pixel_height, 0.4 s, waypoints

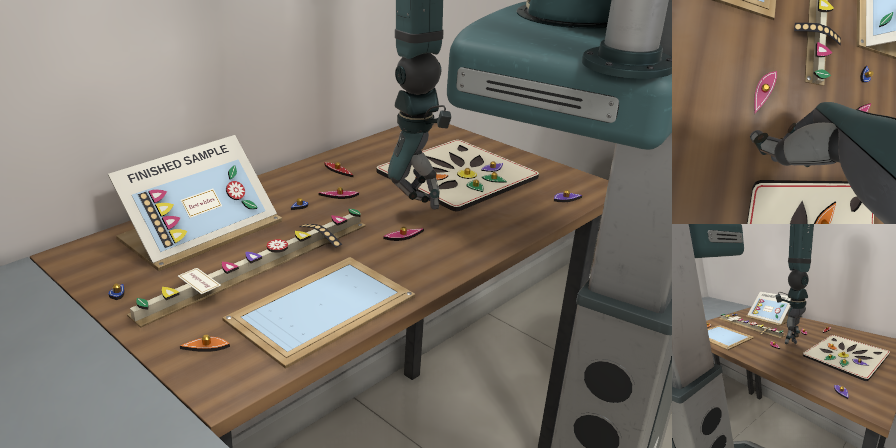R 176 633 1262, 60 80 6, -80 60 -7, 0, tips 56 47 115, 21 45 120, 5 40 64. Base. Camera 671, 0 48 88, 100 0 0

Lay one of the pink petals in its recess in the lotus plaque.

R405213034500532500500t500500500i500501500m500500500 B500500499
